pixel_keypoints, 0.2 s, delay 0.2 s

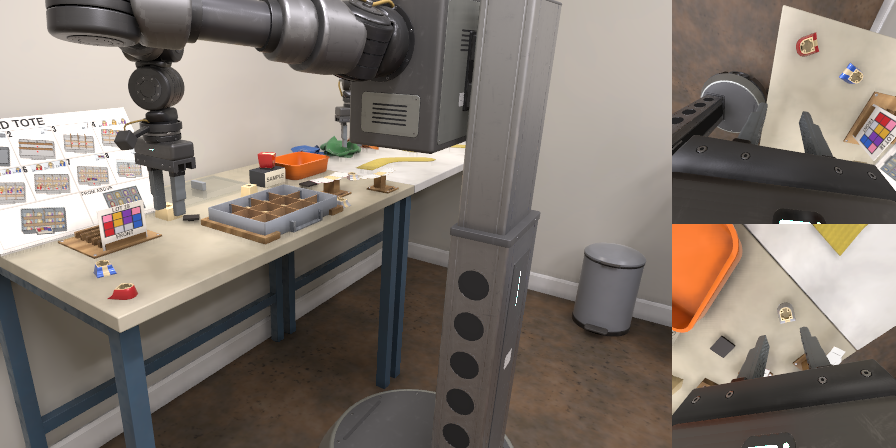R 55 -274 1687, -1 94 33, 93 -11 35, 44. L -303 -33 906, -1 94 33, -81 -20 55, 46. Base. Camera 425, 1 -94 -33

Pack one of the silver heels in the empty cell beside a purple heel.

R517348512506402511526400513 L327373501323466501345476501 B500500500
